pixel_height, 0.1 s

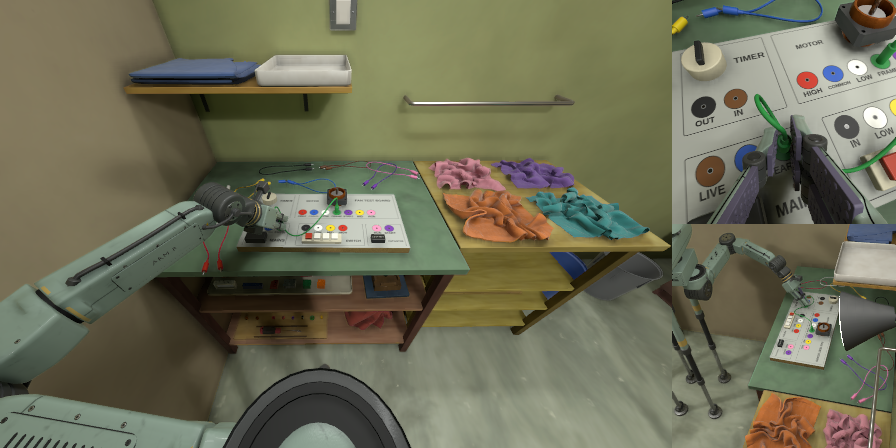R -172 459 498, 23 76 61, 95 -2 -32, 12. Base. Camera 512, 0 69 73, 100 0 0

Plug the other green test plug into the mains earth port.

R278221050500500500488
